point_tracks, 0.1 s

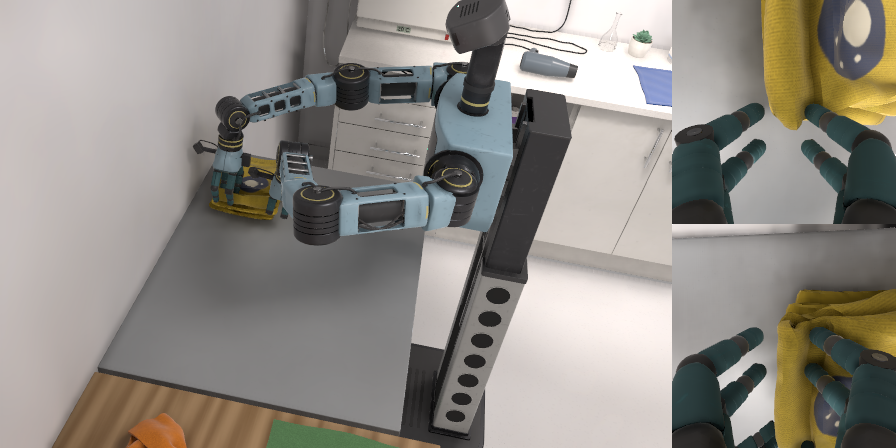R -277 -76 1736, -15 83 53, 16 -51 85, 38, tips 19 -25 131, 19 29 131, -19 27 131, -19 -25 131. L -142 -49 1730, -21 47 86, 20 -84 50, 33, tips 18 25 131, 19 -24 131, -19 -25 131, -19 24 131. Base. Camera 1152, 10 -76 -64
0: (228.7, 150.7, 1.672)
1: (222.0, 198.3, 1.712)
2: (228.8, 187.6, 1.760)
3: (0.019, -0.025, 0.131)
4: (0.019, 0.029, 0.131)
5: (-0.019, 0.027, 0.131)
6: (-0.019, -0.025, 0.131)
10: (285.4, 178.7, 1.627)
11: (281.0, 194.9, 1.744)
12: (276.0, 212.2, 1.717)
13: (0.018, 0.025, 0.131)
14: (0.019, -0.024, 0.131)
15: (-0.019, -0.025, 0.131)
16: (-0.019, 0.024, 0.131)
base: (0.000, 0.000, 0.000)

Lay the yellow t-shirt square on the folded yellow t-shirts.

0: (228.3, 151.4, 1.670)
1: (221.0, 199.8, 1.705)
2: (228.5, 188.1, 1.760)
3: (0.019, -0.028, 0.131)
4: (0.019, 0.033, 0.131)
5: (-0.019, 0.032, 0.130)
6: (-0.019, -0.028, 0.131)
10: (285.3, 178.4, 1.624)
11: (280.9, 194.8, 1.741)
12: (275.4, 213.7, 1.711)
13: (0.018, 0.028, 0.131)
14: (0.019, -0.028, 0.131)
15: (-0.019, -0.027, 0.131)
16: (-0.019, 0.028, 0.131)
